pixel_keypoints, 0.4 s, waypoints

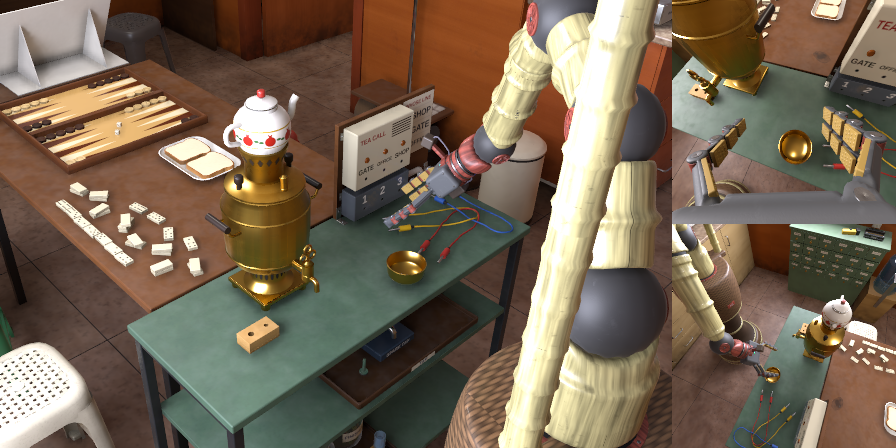R 139 -35 1641, -61 45 65, 42 -51 75, 118. Camera 1125, 2 -82 -58

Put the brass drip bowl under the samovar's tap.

R627517545576570545597522541
